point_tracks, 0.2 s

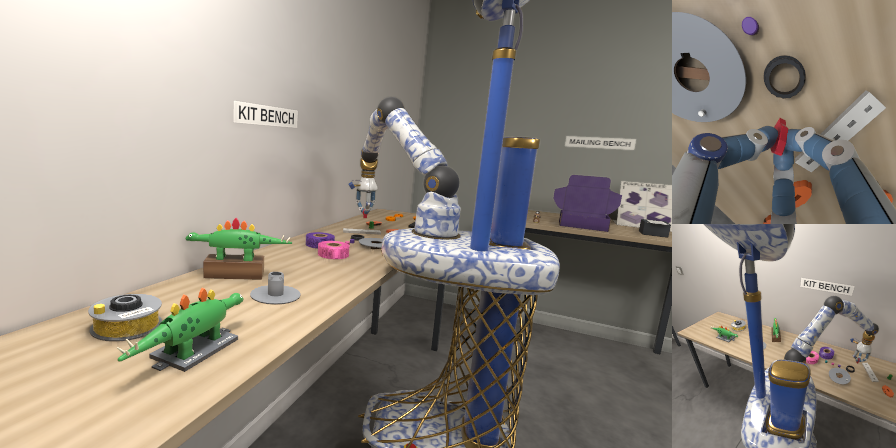R 130 -58 1859, -5 98 21, -12 -22 97, 0, tips 0 -14 145, 5 2 146, -5 2 145. Base. Camera 434, 6 -98 -20
0: (366.4, 182.8, 1.834)
1: (365.0, 210.3, 1.849)
2: (364.1, 209.5, 1.869)
3: (0.000, -0.014, 0.145)
4: (0.005, 0.002, 0.146)
5: (-0.005, 0.002, 0.145)
base: (0.000, 0.000, 0.000)

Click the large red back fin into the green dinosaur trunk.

0: (363.0, 183.3, 1.770)
1: (363.1, 212.7, 1.765)
2: (359.3, 210.1, 1.824)
3: (0.000, 0.015, 0.124)
4: (-0.032, -0.018, 0.107)
5: (0.031, -0.017, 0.107)
